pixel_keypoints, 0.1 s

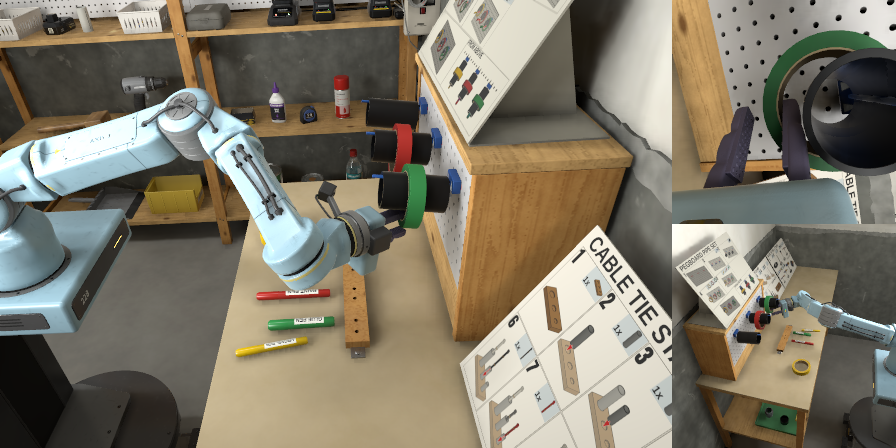R 103 -13 785, 80 -28 54, 10 -81 -57, 27. Camera 643, -5 -82 -57

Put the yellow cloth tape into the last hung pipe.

R504519500561504500566468500
